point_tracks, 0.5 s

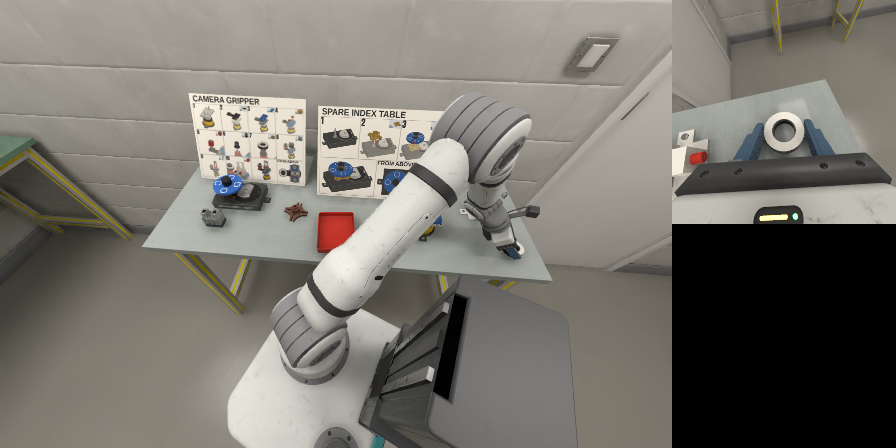R 550 71 726, 70 57 43, -25 76 -60, 56. Base. Head -62 52. Camera 632, 0 -62 -79
0: (497.2, 223.9, 0.674)
1: (510.4, 236.2, 0.748)
2: (515.4, 256.3, 0.703)
base: (0.000, 0.000, 0.000)
head: (-1.084, 0.906)

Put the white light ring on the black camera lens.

0: (497.3, 209.2, 0.647)
1: (511.1, 222.9, 0.721)
2: (516.5, 240.6, 0.682)
